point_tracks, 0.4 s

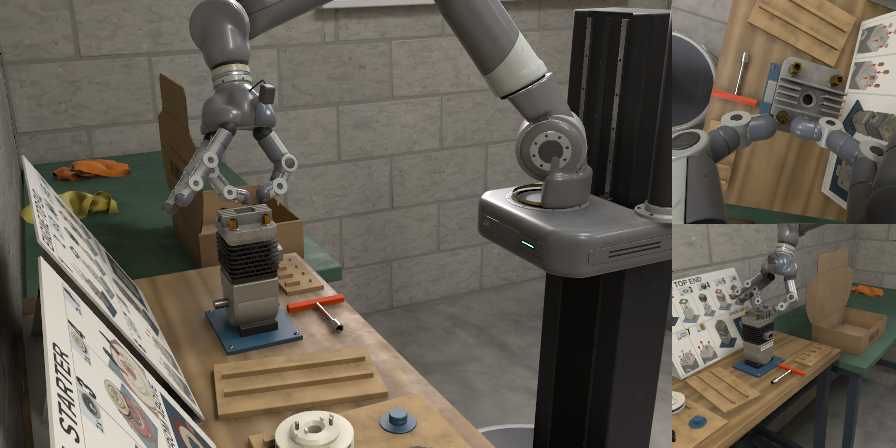R -124 -36 1090, 19 98 -8, -83 12 -55, 12, tips 0 -19 158, 30 123 159, 0 17 160, -30 121 160. Base. Camera 1364, -2 -94 -33
0: (238.6, 122.4, 1.099)
1: (262.3, 198.4, 1.099)
2: (243.2, 200.5, 1.081)
3: (0.000, -0.019, 0.158)
4: (0.030, 0.123, 0.159)
5: (0.000, 0.017, 0.160)
6: (-0.030, 0.121, 0.160)
base: (0.000, 0.000, 0.000)

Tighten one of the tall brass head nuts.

0: (238.9, 124.4, 1.100)
1: (262.3, 200.4, 1.100)
2: (243.2, 202.5, 1.082)
4: (0.030, 0.126, 0.156)
6: (-0.030, 0.126, 0.156)
